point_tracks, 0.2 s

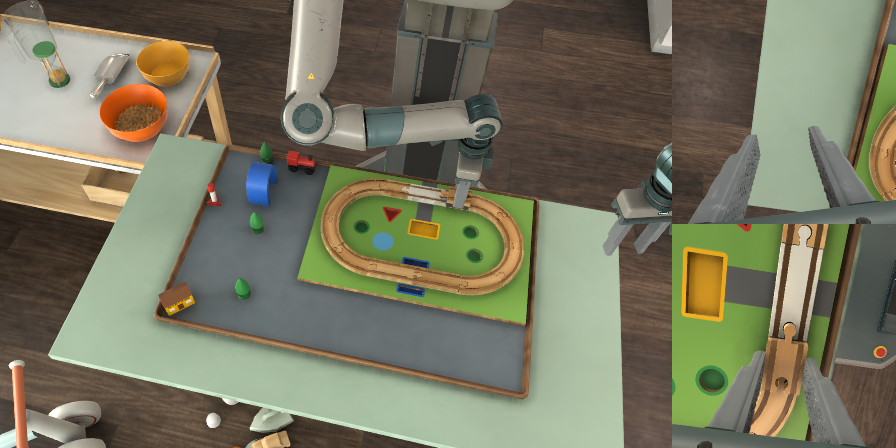R 287 -68 1421, 1 55 84, 22 -82 53, 39. L 565 44 1204, 0 55 84, -100 7 -4, 52. Base. Camera 1203, -1 -55 -84
0: (468.0, 160.7, 1.320)
1: (457.6, 203.7, 1.405)
2: (460.5, 183.5, 1.437)
10: (649.7, 210.9, 1.104)
11: (605.7, 246.7, 1.203)
12: (641.8, 244.2, 1.206)
base: (0.000, 0.000, 0.000)

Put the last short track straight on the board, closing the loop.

0: (468.3, 160.6, 1.322)
1: (458.4, 197.1, 1.416)
2: (459.3, 190.3, 1.427)
10: (649.8, 210.9, 1.104)
11: (605.8, 246.7, 1.203)
12: (641.8, 244.2, 1.206)
